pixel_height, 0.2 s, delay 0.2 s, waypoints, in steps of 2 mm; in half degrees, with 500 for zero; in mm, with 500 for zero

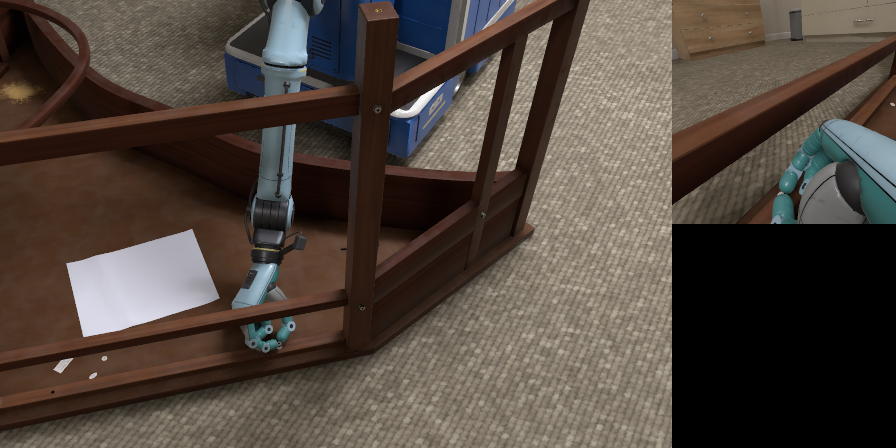R -84 1240 856, 43 78 -46, -74 0 -68, 0, tips 20 44 128, 22 66 130, 8 52 83, -12 48 74, -25 48 66. Camera 1287, 2 72 69, 100 -2 0

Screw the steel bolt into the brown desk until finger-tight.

R276345024501574501500t502510494i502490494m500501493r500501494l500501495
